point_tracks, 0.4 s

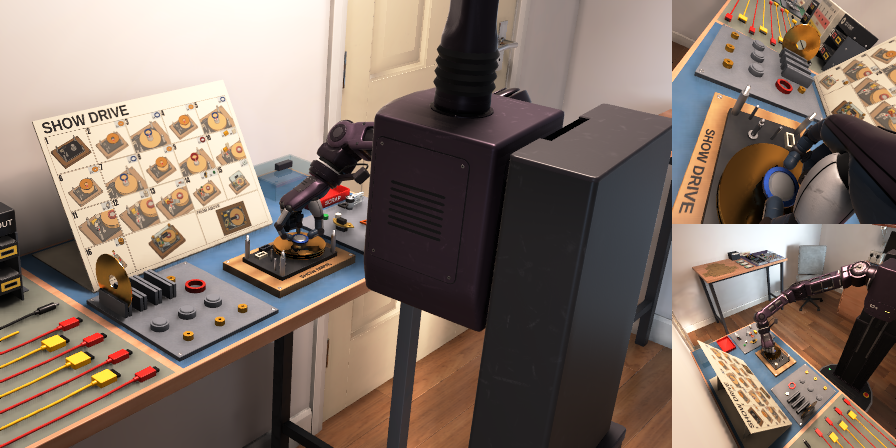R -67 30 1633, -4 96 27, -91 8 -40, 17, tips 14 18 91, 14 58 92, 5 37 56, -8 34 51, -18 34 46. Base. Camera 754, 6 -91 -41
0: (299.9, 175.1, 1.601)
1: (307.7, 238.5, 1.641)
2: (288.8, 240.3, 1.626)
3: (0.014, 0.018, 0.091)
4: (0.014, 0.058, 0.092)
5: (0.005, 0.037, 0.056)
6: (-0.008, 0.034, 0.051)
7: (-0.018, 0.034, 0.046)
base: (0.000, 0.000, 0.000)

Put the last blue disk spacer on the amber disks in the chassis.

0: (299.8, 177.5, 1.603)
1: (303.8, 241.2, 1.640)
2: (292.6, 242.2, 1.631)
3: (0.014, 0.021, 0.090)
4: (0.015, 0.054, 0.091)
7: (-0.017, 0.034, 0.046)
